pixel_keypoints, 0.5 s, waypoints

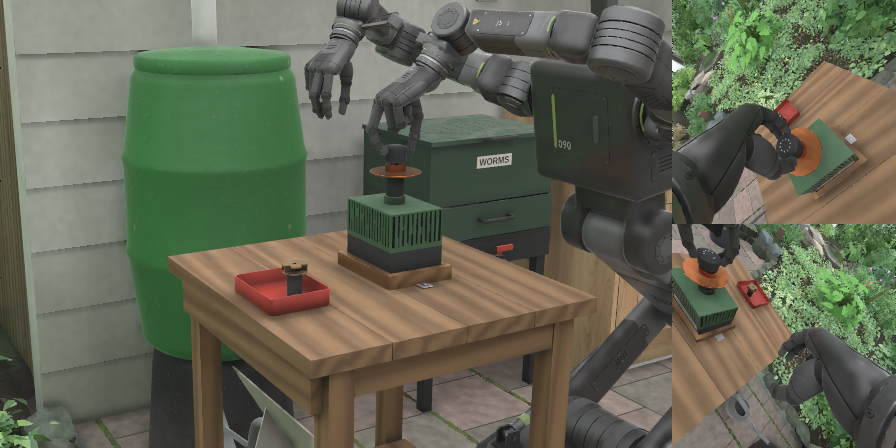R -5 -225 1863, -1 97 26, -57 21 -79, 45, tips 15 17 124, 24 77 125, 6 77 125, -10 40 66, -21 39 60. L 103 -135 1629, 0 97 25, 94 -9 32, 35, tips 14 -21 124, 24 -72 125, 6 -72 125, -10 -43 56, -22 -42 51. Base. Camera 519, 1 -97 -26

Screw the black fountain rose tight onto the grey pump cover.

R497237500507326501486332499t500500500i500500500m500500500l500500500 L559278500568384488549381514t503481496i499511497m501511497r500501500l500500500 B500500500
